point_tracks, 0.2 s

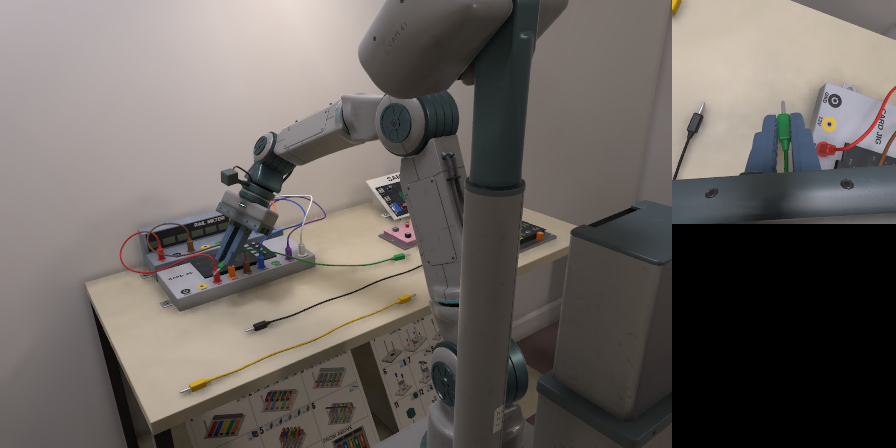R -213 65 1056, -43 90 -2, -80 -37 47, 11. Base. Camera 570, -5 -92 -39
0: (251.9, 201.0, 1.058)
1: (230.5, 260.1, 1.049)
2: (219.3, 253.6, 1.064)
base: (0.000, 0.000, 0.000)

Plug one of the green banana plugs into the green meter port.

0: (244.3, 184.4, 1.057)
1: (226.6, 243.7, 1.061)
2: (218.5, 239.9, 1.068)
